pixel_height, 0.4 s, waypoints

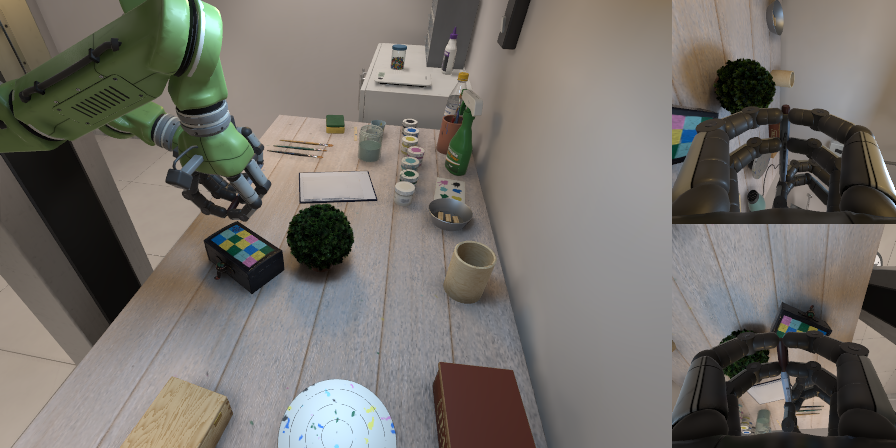R -153 332 440, 3 99 13, -97 -1 25, 3, tips 19 -12 129, 18 7 130, -18 9 130, -18 -11 130. L -128 324 543, 92 36 -16, 36 -93 -6, 4, tips 18 11 130, 18 -9 130, -18 -9 130, -18 11 130. Camera 533, 1 63 78, 100 -2 0

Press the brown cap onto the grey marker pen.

R233207202492497502497t500507496i500487491m500485491r500515490 L258172209500500500496t500493495i500513492m500513491r500485491
